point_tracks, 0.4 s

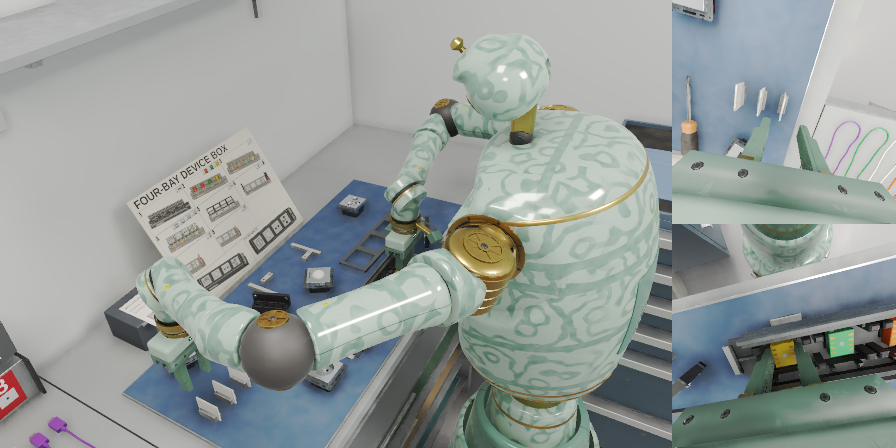R 164 105 1373, 6 82 57, -52 52 -68, 29. L -249 266 1024, 8 82 57, -52 52 -68, 38. Base. Camera 904, -8 -82 -56
0: (404.2, 226.3, 1.304)
1: (408.2, 261.6, 1.389)
2: (399.2, 273.3, 1.356)
10: (179.0, 324.6, 0.955)
11: (183.3, 384.8, 1.004)
12: (205.5, 362.0, 1.043)
base: (0.000, 0.000, 0.000)

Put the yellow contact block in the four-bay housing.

0: (404.2, 224.4, 1.302)
1: (406.0, 263.4, 1.377)
2: (402.3, 268.2, 1.364)
10: (178.6, 324.2, 0.955)
11: (183.0, 384.5, 1.004)
12: (205.2, 361.7, 1.043)
